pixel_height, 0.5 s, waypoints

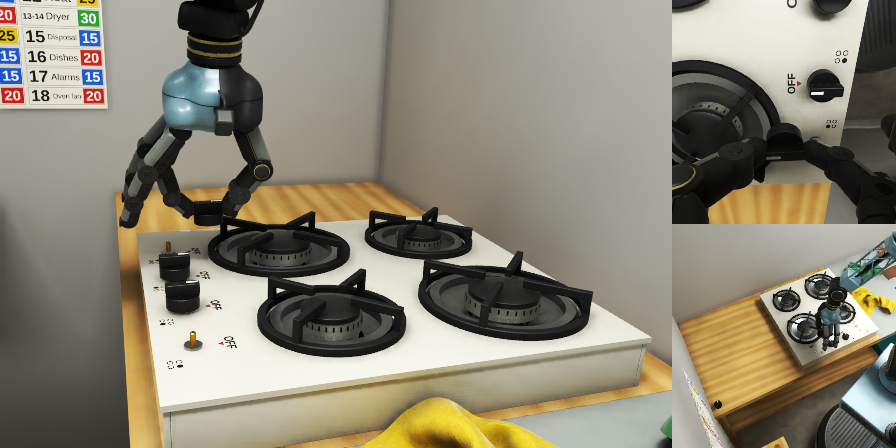R -149 219 781, -8 98 19, -97 -3 -26, 28, tips 0 -26 175, 30 94 177, 0 26 178, -30 94 176. Camera 365, 1 30 95, 100 -4 0

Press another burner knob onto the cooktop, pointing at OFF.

R196261130500502501485t500535482i500500500m500446467r500500500
